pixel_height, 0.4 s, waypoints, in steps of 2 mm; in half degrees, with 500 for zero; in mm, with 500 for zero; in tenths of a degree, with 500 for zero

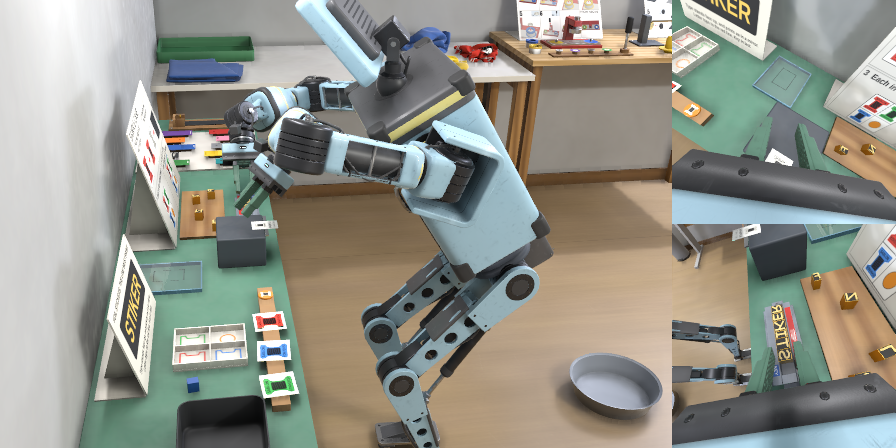R -224 820 1797, 11 70 -70, -99 0 -16, 27. L -194 740 1516, -63 70 -35, -50 -1 87, 33. Base. Camera 1672, 1 46 89, 100 -2 0

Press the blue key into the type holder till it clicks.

R240170441500500500507 L233232460503474496500 B500500500
